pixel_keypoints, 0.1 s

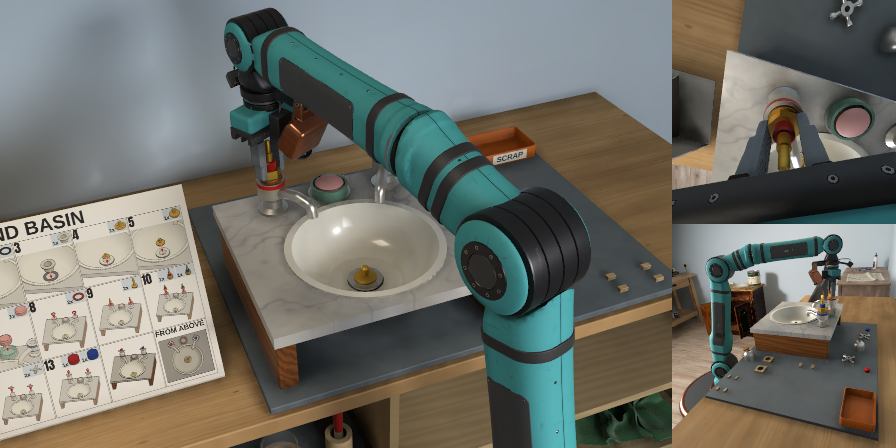R -110 -94 1367, 3 81 58, 64 -46 61, 30. Camera 924, -3 -81 -58

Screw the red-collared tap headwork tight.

R427318500421426498445403503
